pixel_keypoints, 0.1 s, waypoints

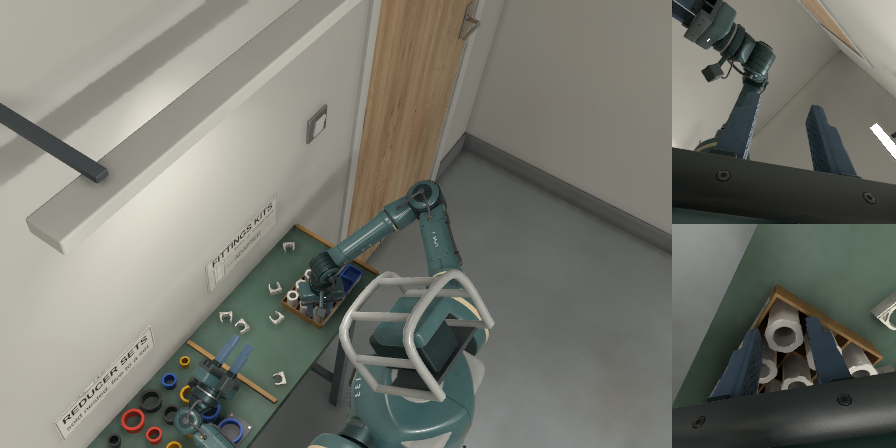R -46 233 1989, -8 60 79, -98 11 -18, 39. L -225 287 1746, 55 -80 25, -49 -55 -68, 42. Base. Camera 1764, 8 -61 -78

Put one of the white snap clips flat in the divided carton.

R485587494495620494470625494 L375743500397670500412687500 B500500500
